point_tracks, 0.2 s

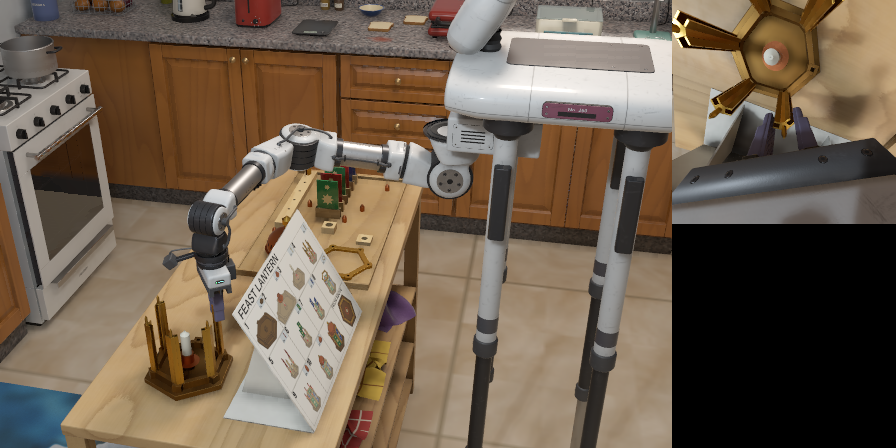R -252 184 1794, 2 87 49, -37 -45 81, 26. Base. Camera 1181, -2 -87 -49
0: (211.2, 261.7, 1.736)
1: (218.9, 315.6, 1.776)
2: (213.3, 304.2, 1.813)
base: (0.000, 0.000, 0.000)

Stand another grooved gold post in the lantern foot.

0: (211.4, 263.3, 1.738)
1: (217.5, 314.0, 1.788)
2: (215.0, 308.8, 1.805)
